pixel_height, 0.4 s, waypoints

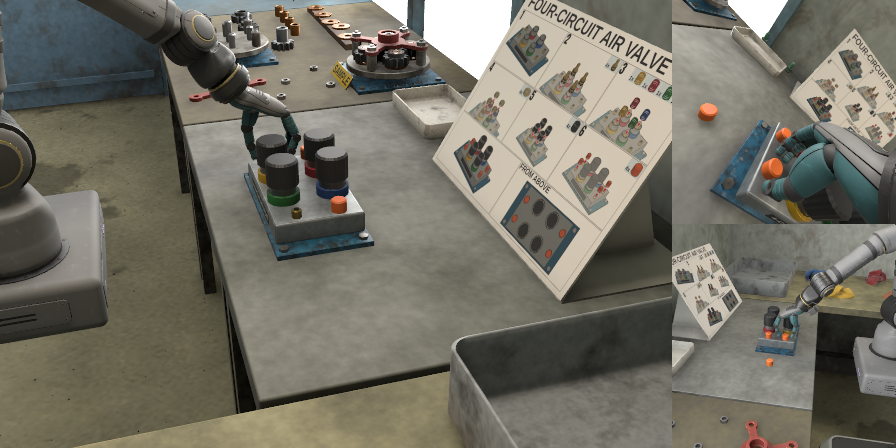R -114 502 1132, -1 100 0, 99 1 11, 33, tips 12 16 105, 20 63 106, 5 62 106. Base. Camera 562, -1 49 87, 100 2 0

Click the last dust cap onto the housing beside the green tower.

R271131074500500500509t500495500i500504500m500504500 B500500500
